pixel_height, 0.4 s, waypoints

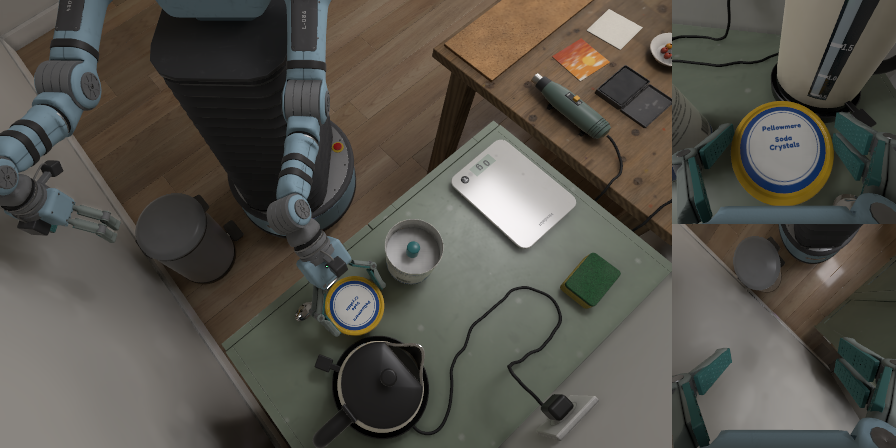R -565 744 296, 0 100 0, 100 0 -9, 120. L -27 820 148, 49 63 -60, -73 -8 -68, 115. Camera 874, -8 93 37, 100 8 0

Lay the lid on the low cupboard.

R084229130 L357310015500501501497
